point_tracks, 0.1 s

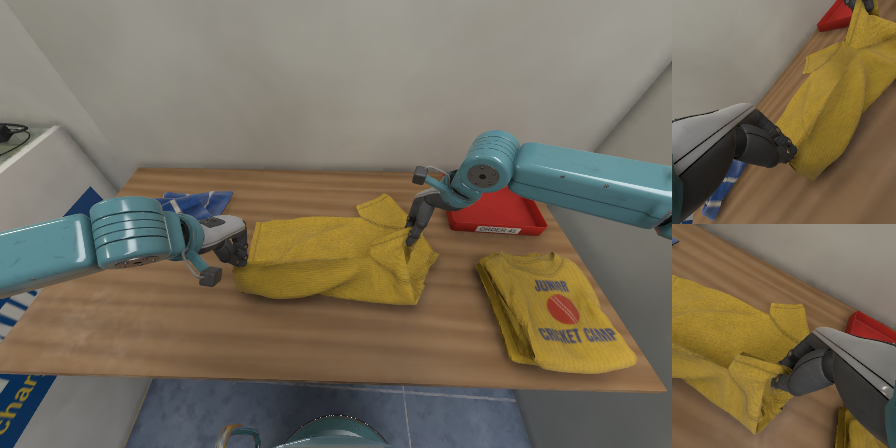R 154 28 565, -31 85 42, 9 -41 91, 0, tips 15 39 125, 22 50 125, 4 46 125. L -185 70 514, 0 67 74, -30 71 -64, 0, tips 14 -46 124, 22 -48 125, 4 -46 124. Base. Head 0 50. Camera 579, 0 -64 -77
0: (435.8, 184.1, 0.515)
1: (409.6, 238.7, 0.556)
2: (408.1, 234.3, 0.574)
3: (0.015, 0.039, 0.125)
4: (0.022, 0.050, 0.125)
5: (0.004, 0.046, 0.125)
10: (217.5, 216.6, 0.425)
11: (235.0, 264.2, 0.508)
12: (240.6, 255.9, 0.520)
13: (0.014, -0.046, 0.124)
14: (0.022, -0.048, 0.125)
15: (0.004, -0.046, 0.124)
base: (0.000, 0.000, 0.000)
head: (0.000, 0.873)

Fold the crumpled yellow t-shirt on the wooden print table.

0: (448.3, 179.9, 0.492)
1: (416.3, 234.4, 0.540)
2: (414.9, 229.6, 0.557)
3: (0.020, 0.076, 0.104)
4: (0.018, 0.024, 0.111)
5: (0.006, 0.035, 0.118)
10: (218.0, 199.1, 0.408)
11: (238.6, 248.2, 0.495)
12: (244.5, 239.8, 0.507)
13: (0.020, -0.078, 0.106)
14: (0.018, -0.025, 0.112)
15: (0.005, -0.037, 0.119)
